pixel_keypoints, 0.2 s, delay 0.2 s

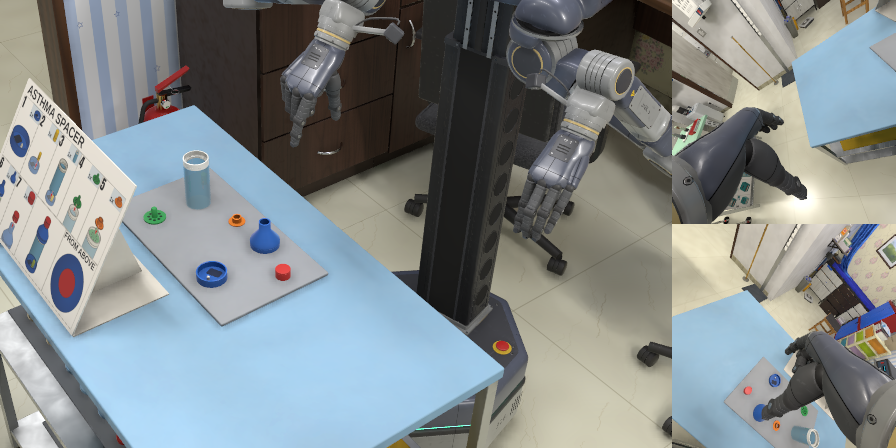R -35 -161 1647, -4 78 63, -63 47 -62, 64, tips 15 -8 124, 15 97 126, 6 44 74, -10 40 66, -21 39 59. L 329 -22 1614, -4 78 63, 61 -48 63, 96, tips 15 12 123, 21 -106 124, 4 -106 125, -13 -107 122, -28 -104 102. Base. Camera 1251, 4 -78 -62

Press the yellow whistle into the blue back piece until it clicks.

R460187496472277491447294503t500519500i500479500m500500500r500501500l500500500 L714387500 B500500500
